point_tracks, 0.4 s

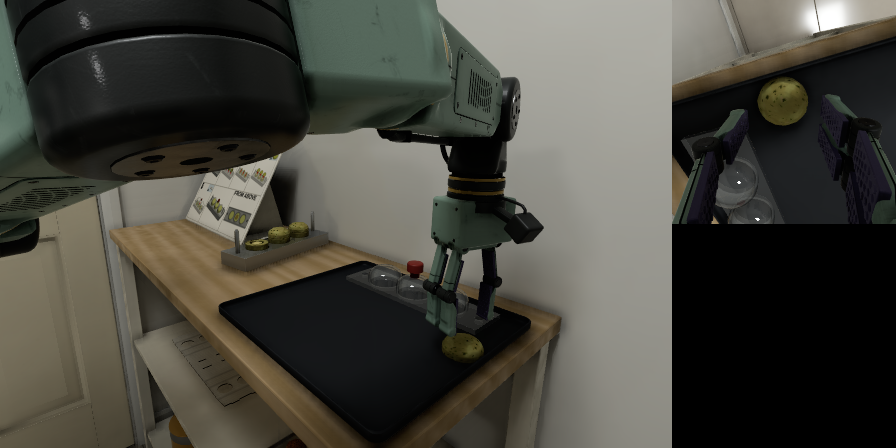R 164 111 472, 0 97 23, -91 9 -40, 61. Base. Camera 281, 0 -97 -23
0: (471.5, 218.3, 0.444)
1: (486.7, 304.0, 0.488)
2: (438.0, 315.6, 0.455)
base: (0.000, 0.000, 0.000)

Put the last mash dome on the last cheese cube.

0: (470.6, 230.6, 0.446)
1: (487.0, 314.7, 0.490)
2: (438.0, 327.3, 0.458)
